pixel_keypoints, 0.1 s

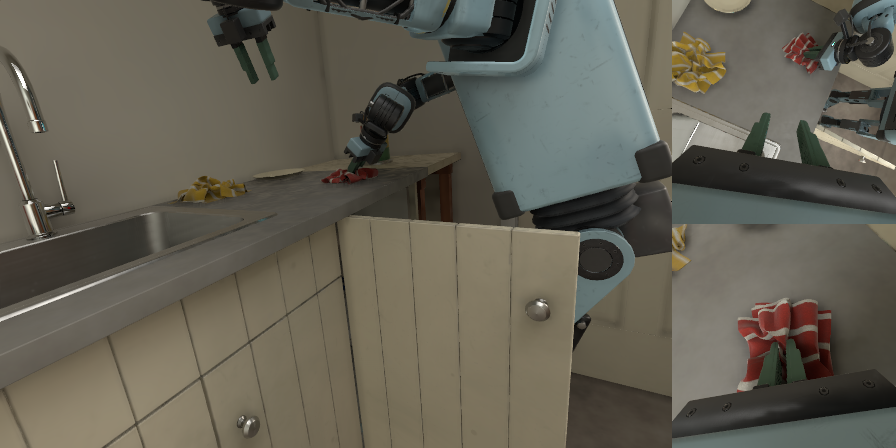R 44 -143 1007, -38 64 67, 70 -27 66, 8. L -150 -306 717, 27 71 65, 92 0 -39, 38. Base. Camera 1064, -12 -96 -26

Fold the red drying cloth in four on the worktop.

R533376501512427504516425498 L400180500
